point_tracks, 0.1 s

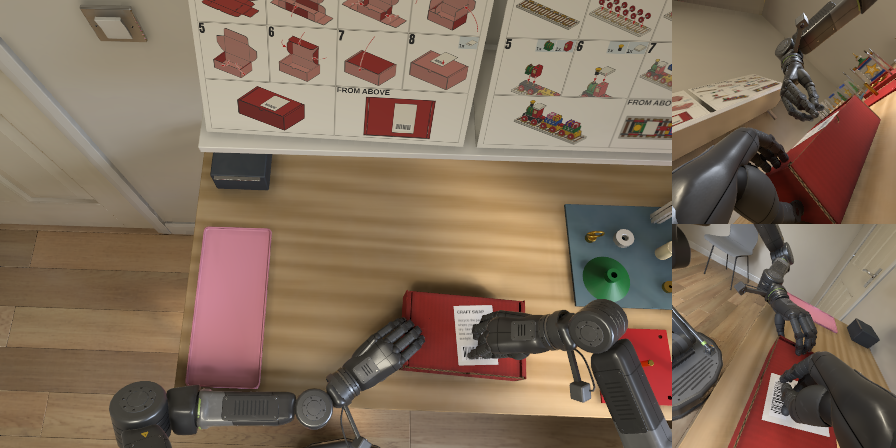R 295 245 1031, -4 47 88, -98 -18 5, 0, tips 18 66 113, 21 87 129, 5 44 122, -13 72 122, -28 74 109. L 139 237 1086, 58 -25 78, -55 58 60, 50, tips 15 -14 124, 21 -79 125, 4 -79 125, -13 -80 122, -27 -82 110. Base. Camera 1163, -1 -33 -94
0: (514.2, 335.4, 0.926)
1: (498.6, 355.5, 1.031)
2: (487.9, 353.5, 1.032)
3: (0.018, 0.066, 0.113)
4: (0.021, 0.087, 0.129)
5: (0.005, 0.044, 0.122)
6: (-0.013, 0.072, 0.122)
7: (-0.028, 0.074, 0.109)
10: (374.1, 372.1, 0.993)
11: (395.1, 351.6, 1.107)
12: (417.6, 335.8, 1.065)
13: (0.015, -0.014, 0.124)
14: (0.021, -0.079, 0.125)
15: (0.004, -0.079, 0.125)
16: (-0.013, -0.080, 0.122)
17: (-0.027, -0.082, 0.110)
base: (0.000, 0.000, 0.000)

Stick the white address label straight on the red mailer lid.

0: (513.8, 335.7, 0.929)
1: (498.4, 355.7, 1.034)
2: (487.7, 353.7, 1.035)
5: (0.005, 0.044, 0.121)
10: (374.6, 372.0, 0.996)
11: (397.4, 350.4, 1.106)
12: (415.2, 337.7, 1.073)
13: (0.018, -0.017, 0.124)
14: (0.022, -0.076, 0.125)
15: (0.004, -0.075, 0.124)
